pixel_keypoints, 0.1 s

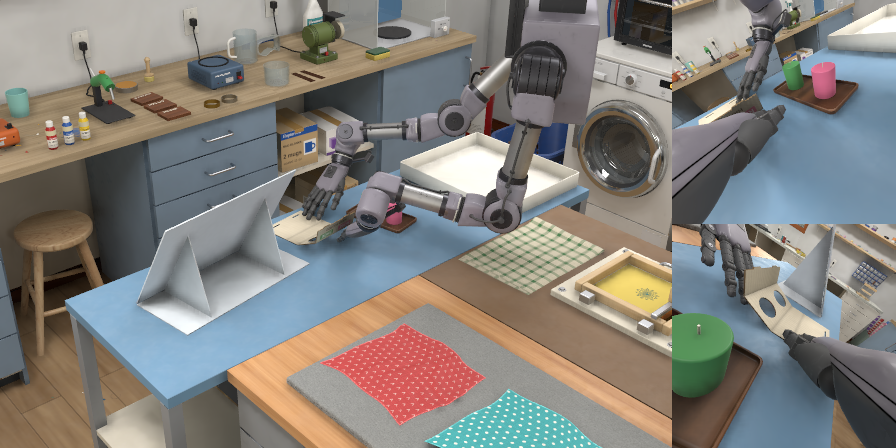R 4 -39 2585, 11 89 44, -66 40 -64, 32, tips 55 104 74, 30 143 97, 5 158 96, -20 148 93, -44 122 86. L 103 71 2352, 26 81 53, 49 36 -79, 30, tips 56 -104 74, 30 -144 97, 5 -153 102, -20 -145 97, -44 -123 85. Base. Camera 1212, 0 -87 -49

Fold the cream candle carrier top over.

R496426501506476500497485503t501500501i500501499m500494507r500496505l500500500 L526484500541542501533534499t500500500i500501500m500500500r500500500l500500500 B500500500
